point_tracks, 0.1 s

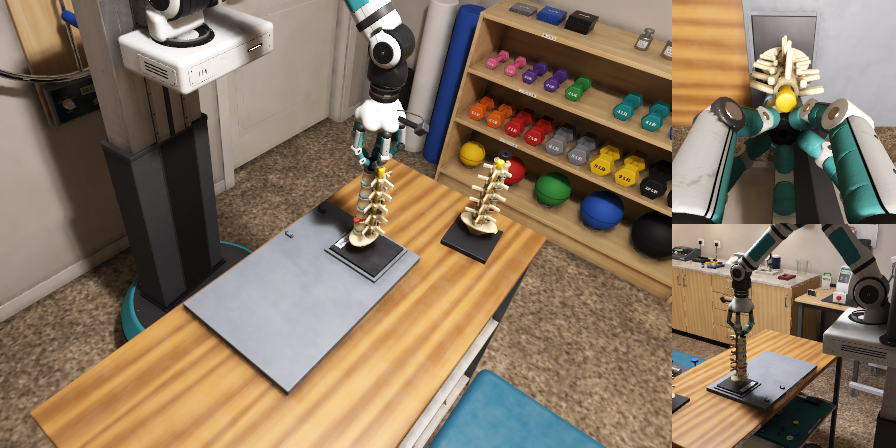R 82 -145 1077, -8 73 68, -100 -9 -3, 24, tips 0 -20 146, 19 -6 145, 13 15 146, -12 17 146, -20 -5 146. Base. Camera 921, 8 -73 -68
0: (380.3, 108.4, 0.995)
1: (382.3, 157.9, 1.077)
2: (362.4, 156.0, 1.076)
3: (0.000, -0.020, 0.146)
4: (0.019, -0.006, 0.145)
5: (0.013, 0.015, 0.146)
6: (-0.012, 0.017, 0.146)
7: (-0.020, -0.005, 0.146)
base: (0.000, 0.000, 0.000)

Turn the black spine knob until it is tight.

0: (380.0, 109.9, 0.998)
1: (378.2, 159.7, 1.077)
2: (365.6, 156.8, 1.082)
3: (0.000, -0.015, 0.144)
4: (0.017, -0.003, 0.144)
5: (0.004, 0.012, 0.142)
6: (-0.010, 0.011, 0.143)
7: (-0.012, -0.009, 0.143)
